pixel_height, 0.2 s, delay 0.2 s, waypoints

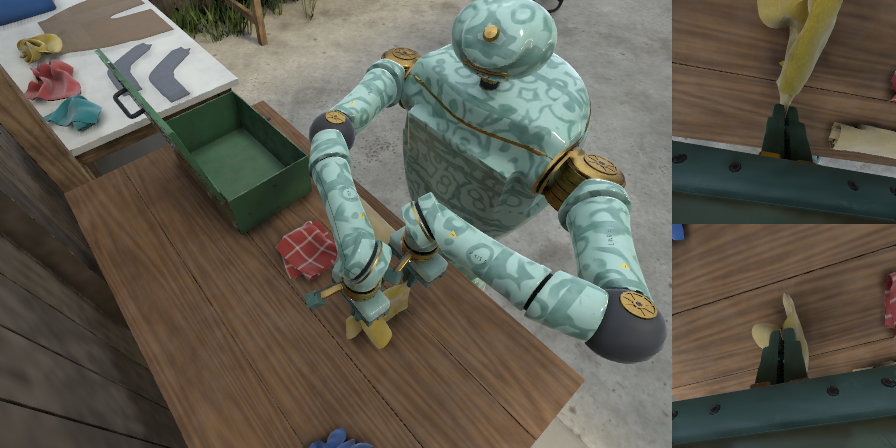R 30 708 298, -1 100 0, -58 0 81, 3. L 142 710 373, 1 100 0, -59 0 81, 2. Base. Camera 863, -2 81 59, 100 2 0

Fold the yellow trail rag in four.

R357312155500501500497 L409278153500501500498 B500500500
